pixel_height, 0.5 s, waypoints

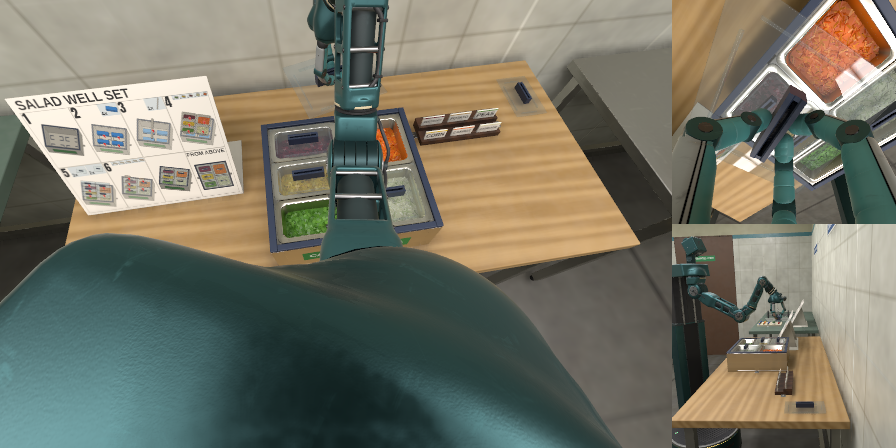R -1 415 516, -3 100 5, 40 5 -91, 14, tips 0 -21 152, 11 6 149, -11 6 149. Base. Camera 716, 0 91 41, 100 0 0

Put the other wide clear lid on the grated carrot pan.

R376109228501525500486t500513494i493496496m507496496 B500500500
